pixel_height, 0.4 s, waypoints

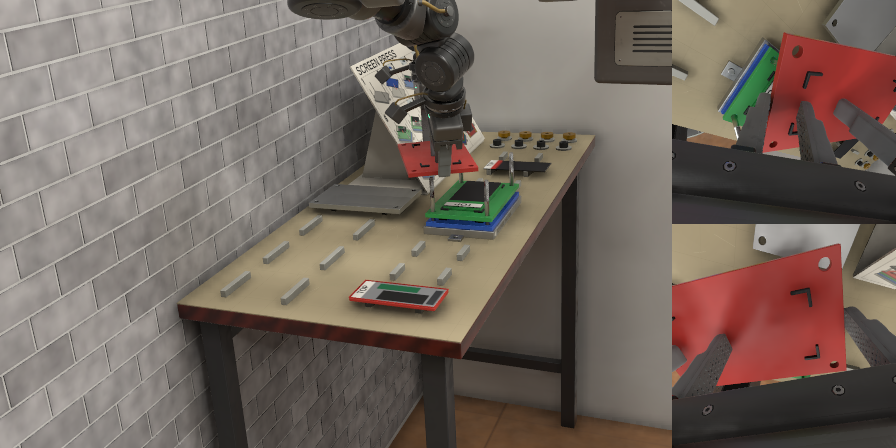R 144 432 1570, -1 100 -6, -3 6 100, 110. L 149 433 1438, -1 91 41, -2 -41 91, 27. Base. Camera 569, -3 35 94, 100 9 0

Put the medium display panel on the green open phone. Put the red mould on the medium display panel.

R462142136498535499500 L452161136502536500498 B500500500
